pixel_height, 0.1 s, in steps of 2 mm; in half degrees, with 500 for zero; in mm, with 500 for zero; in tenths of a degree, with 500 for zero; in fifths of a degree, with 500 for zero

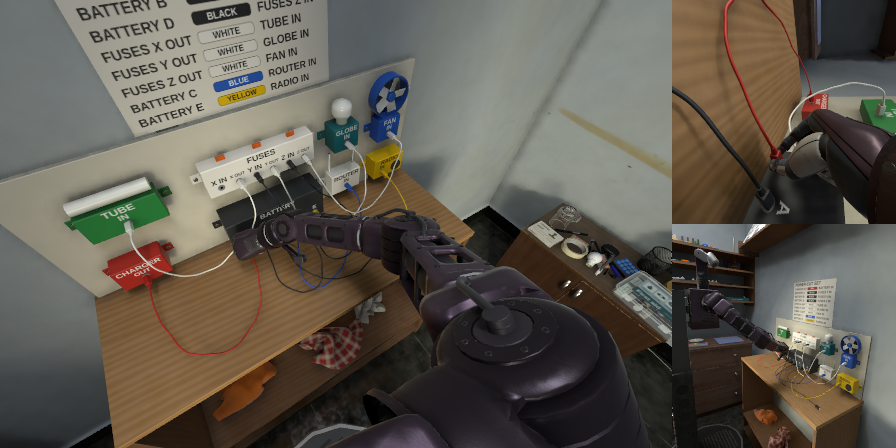R -226 642 445, -33 77 55, -86 0 -52, 3, tips 13 27 105, 13 47 106, 5 38 56, -8 35 50, -18 35 45. Base. Head -37 50. Camera 1499, 0 77 64, 100 0 0

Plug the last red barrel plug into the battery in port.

R246248429500500500498t500510497i501491497m500499500r500500500l500500500
